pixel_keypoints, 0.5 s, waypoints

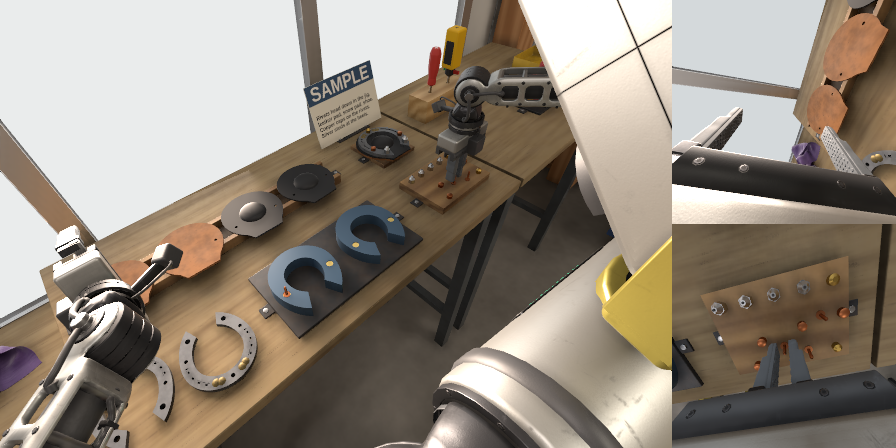R 275 -118 837, 6 69 72, 76 -50 42, 15. L -334 63 502, -59 -25 77, 28 83 49, 110. Base. Camera 582, -6 -69 -72

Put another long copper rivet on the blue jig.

R626356500614426503619420496 L271619500 B500500500
